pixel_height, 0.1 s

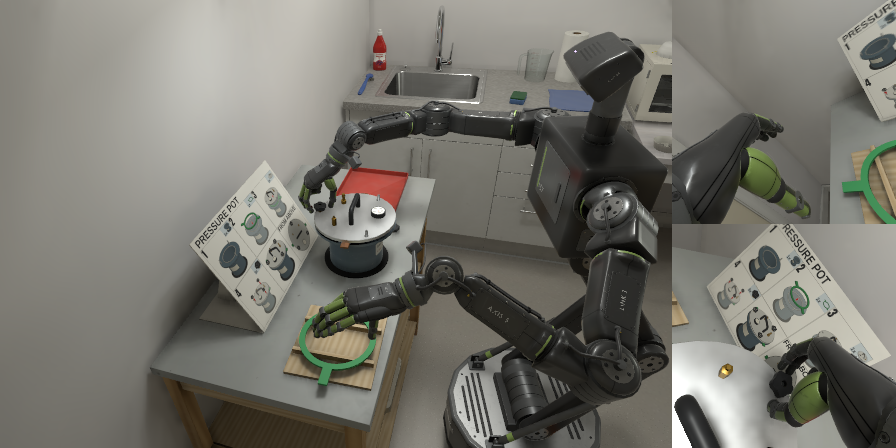R -82 734 1105, 1 100 0, -97 1 -24, 43, tips 15 18 124, 24 76 125, 6 76 125, -10 40 66, -21 39 59. L -16 688 601, -44 90 -5, 89 44 10, 96, tips 15 12 123, 21 -106 124, 4 -106 125, -13 -107 122, -28 -104 102. Base. Camera 910, -3 59 81, 100 5 0

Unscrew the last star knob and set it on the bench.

R319205177500500500501t500500500i500500500m500500500r500500500l500500499 L344328222500500500500m500500500 B500500500
